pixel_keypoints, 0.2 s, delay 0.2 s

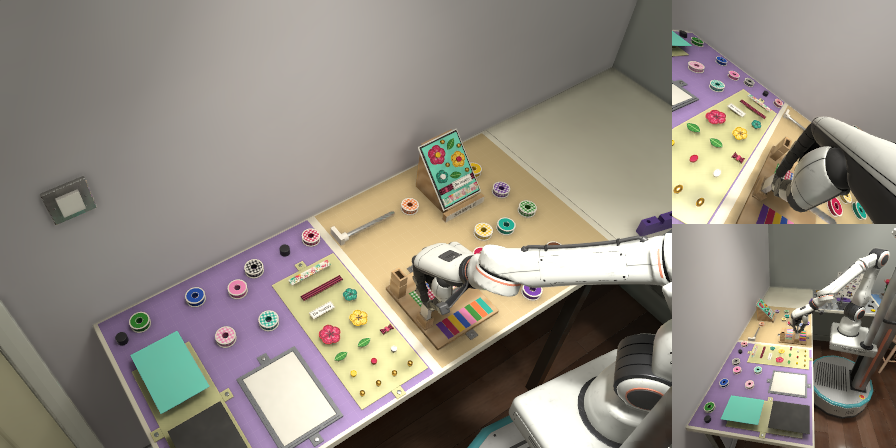R 205 166 1471, -1 63 78, -54 -66 52, 0, tips 22 53 176, 23 78 178, 9 62 105, -14 58 94, -31 56 85. Base. Camera 2147, 0 -64 -77

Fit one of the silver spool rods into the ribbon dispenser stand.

R597571510593621509588611509t500501500i500501500m500500499l500500500
